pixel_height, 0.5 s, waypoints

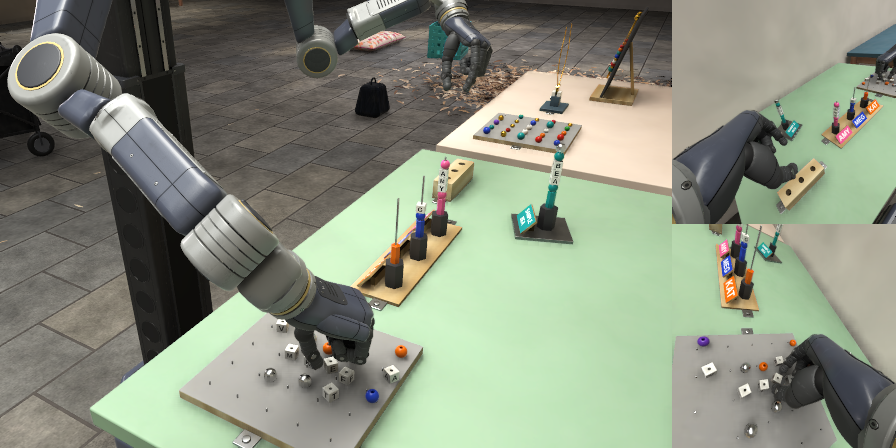R -5 462 537, -5 99 13, 94 0 34, 10, tips 15 29 125, 15 64 126, 7 44 74, -10 40 66, -22 39 60. L 241 282 1129, -21 91 -36, -63 15 76, 18, tips 15 -23 124, 15 -71 126, 6 -43 74, -10 -40 66, -21 -39 59. Base. Camera 487, 0 47 88, 100 0 0

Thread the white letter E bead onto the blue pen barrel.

R331360017500500500499t500500500i500501500m500500500r500500500l500500500 L457083205500500500499t500500500i500501499m500500500r500500500l500500500 B500500500
